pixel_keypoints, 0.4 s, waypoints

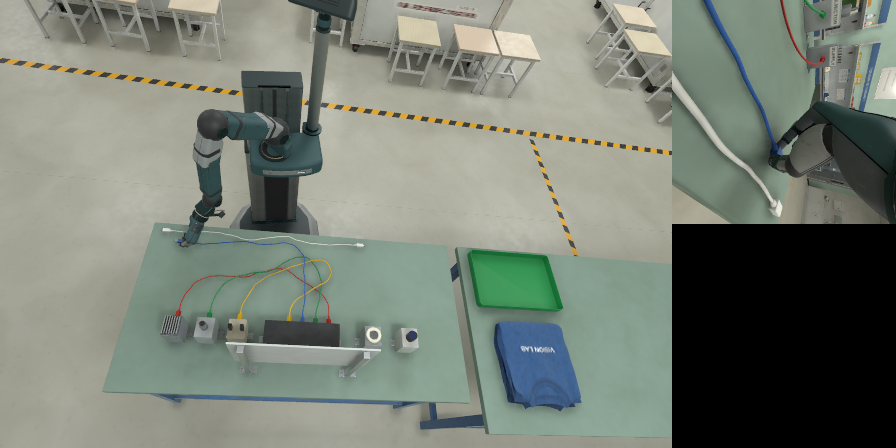R -632 71 1512, -73 33 60, -3 86 -51, 4, tips 15 32 124, 16 58 126, 7 44 74. Base. Camera 2248, 14 -50 -85

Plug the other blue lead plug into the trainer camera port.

R362510500349522498347526503t504534484i507467482m500500495 B500500500
